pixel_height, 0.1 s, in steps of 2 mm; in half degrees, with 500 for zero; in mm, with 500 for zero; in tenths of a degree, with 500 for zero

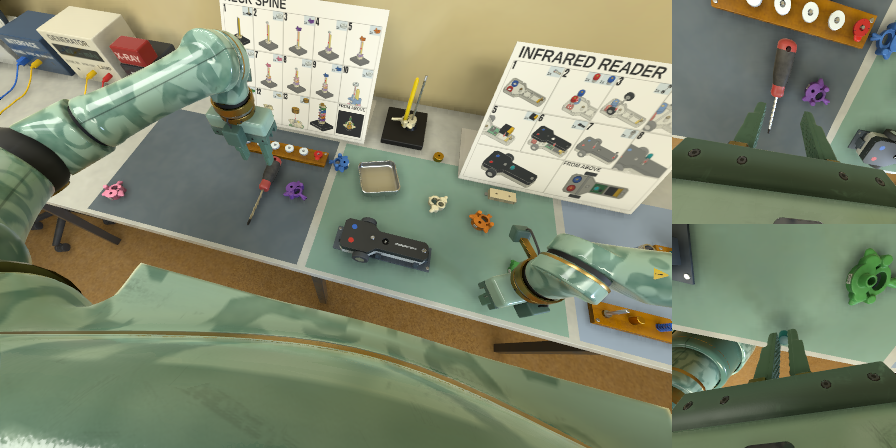R 311 531 97, 0 100 0, 98 0 20, 12. L -173 440 386, 1 100 3, 96 0 -26, 46. Base. Camera 1362, 0 90 45, 100 0 0

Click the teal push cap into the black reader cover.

R497294429500499500489 L255139491498500500500 B500500500
